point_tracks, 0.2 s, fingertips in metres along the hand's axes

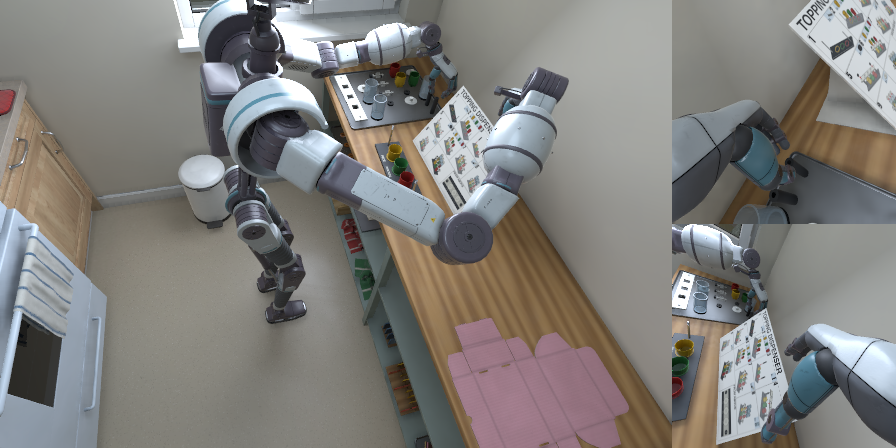R 521 -307 1200, -6 56 82, 34 -77 55, 119, tips 21 -14 152, 30 130 154, 6 130 155. L 453 -583 1693, -8 57 82, -91 -37 17, 31, tips 21 -32 154, 30 -83 155, 6 -83 155. Base. Camera 2012, 7 -56 -83
0: (518.9, 92.7, 1.101)
1: (499.3, 139.4, 1.162)
2: (503.6, 111.5, 1.238)
3 thumb: (0.021, -0.014, 0.152)
4 index: (0.030, 0.130, 0.154)
5 middle: (0.006, 0.130, 0.155)
10: (446.1, 66.3, 1.594)
11: (432.1, 89.1, 1.697)
12: (443.0, 92.6, 1.688)
13 thumb: (0.021, -0.032, 0.154)
14 index: (0.030, -0.083, 0.155)
15 middle: (0.006, -0.083, 0.155)
base: (0.000, 0.000, 0.000)

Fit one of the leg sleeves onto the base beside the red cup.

0: (518.8, 92.6, 1.101)
1: (499.1, 139.3, 1.162)
2: (503.4, 111.5, 1.238)
10: (445.5, 67.8, 1.598)
11: (431.7, 90.2, 1.702)
12: (442.7, 93.8, 1.693)
13 thumb: (0.022, -0.032, 0.154)
14 index: (0.030, -0.084, 0.155)
15 middle: (0.006, -0.084, 0.155)
